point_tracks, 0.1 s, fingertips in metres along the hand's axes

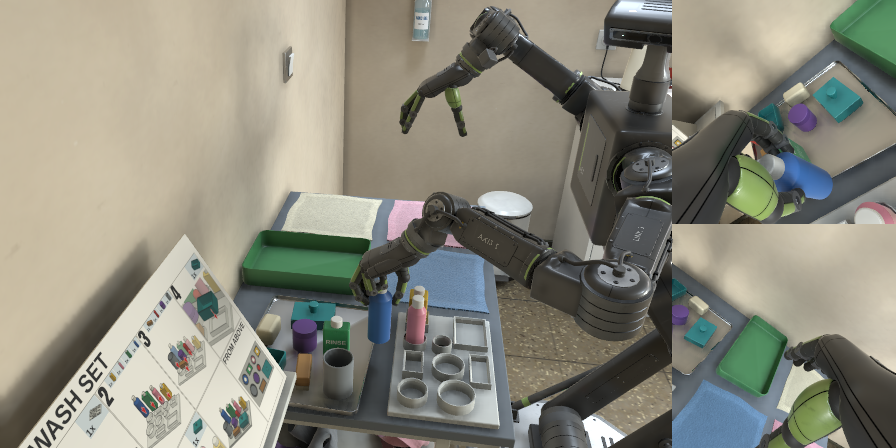R 203 -196 1269, -1 88 47, -99 -9 15, 96, tips 15 -12 123, 21 106 124, 4 106 125, -13 107 122, -28 104 102. L 83 138 1146, -1 88 47, 98 9 -15, 37, tips 16 -20 124, 24 -71 126, 6 -72 125, -10 -43 55, -22 -42 51. Base. Camera 818, 1 -88 -47
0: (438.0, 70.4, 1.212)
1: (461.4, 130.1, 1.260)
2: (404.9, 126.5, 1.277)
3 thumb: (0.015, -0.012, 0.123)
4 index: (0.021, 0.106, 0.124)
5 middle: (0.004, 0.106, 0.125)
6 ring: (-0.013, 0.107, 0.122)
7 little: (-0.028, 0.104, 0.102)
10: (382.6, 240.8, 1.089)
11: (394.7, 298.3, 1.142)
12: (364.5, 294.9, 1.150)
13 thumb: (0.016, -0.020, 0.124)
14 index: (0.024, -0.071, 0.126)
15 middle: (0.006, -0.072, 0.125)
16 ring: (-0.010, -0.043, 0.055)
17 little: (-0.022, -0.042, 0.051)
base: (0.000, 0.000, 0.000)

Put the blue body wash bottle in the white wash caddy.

0: (437.8, 70.5, 1.212)
1: (461.2, 130.1, 1.261)
2: (404.7, 126.5, 1.278)
10: (388.8, 249.2, 1.065)
11: (397.0, 307.0, 1.118)
12: (374.2, 304.4, 1.124)
13 thumb: (0.017, -0.036, 0.121)
14 index: (0.023, -0.063, 0.124)
15 middle: (0.006, -0.065, 0.123)
16 ring: (-0.010, -0.044, 0.055)
17 little: (-0.021, -0.041, 0.052)
